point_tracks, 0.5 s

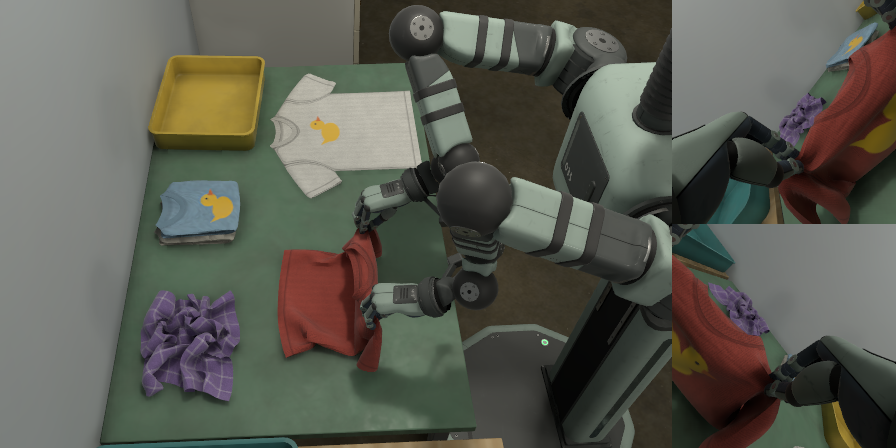R 56 6 1275, -36 62 69, -92 -10 -38, 0, tips 13 32 105, 18 43 106, 6 43 106, -10 39 103. L 65 157 1158, -36 54 76, 93 29 23, 0, tips 13 -30 105, 18 -42 106, 6 -42 105, -11 -38 103. Base. Camera 1920, -1 -62 -79
0: (390.3, 184.8, 1.191)
1: (368.8, 226.8, 1.278)
2: (359.4, 225.7, 1.271)
3: (0.013, 0.032, 0.105)
4: (0.018, 0.043, 0.106)
5: (0.006, 0.043, 0.106)
6: (-0.010, 0.039, 0.103)
10: (402.8, 279.9, 1.067)
11: (377.8, 314.5, 1.160)
12: (367.3, 311.5, 1.155)
13: (0.013, -0.030, 0.105)
14: (0.018, -0.042, 0.106)
15: (0.006, -0.042, 0.105)
16: (-0.011, -0.038, 0.103)
base: (0.000, 0.000, 0.000)

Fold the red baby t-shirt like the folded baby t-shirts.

0: (408.5, 196.4, 1.215)
1: (394.7, 237.1, 1.307)
2: (385.0, 237.3, 1.301)
3: (0.018, 0.068, 0.086)
4: (0.015, 0.021, 0.095)
5: (0.004, 0.031, 0.099)
10: (422.9, 290.0, 1.093)
11: (406.2, 324.7, 1.188)
12: (395.5, 322.2, 1.186)
13: (0.017, -0.062, 0.087)
14: (0.016, -0.022, 0.095)
15: (0.004, -0.033, 0.100)
16: (-0.010, -0.039, 0.102)
